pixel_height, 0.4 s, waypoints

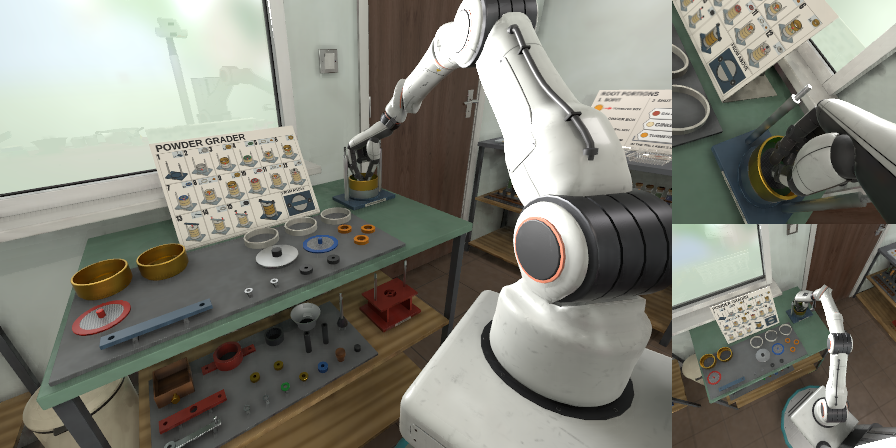R 81 308 1015, 1 100 7, -89 -3 45, 0, tips 21 57 176, 34 75 178, 9 83 178, -14 58 86, -31 57 78. Base. Camera 392, -2 43 90, 100 6 0

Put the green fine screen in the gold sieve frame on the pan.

R363176086500502500499t500501500i500499500m500498499r500500500l501500500 B500500500
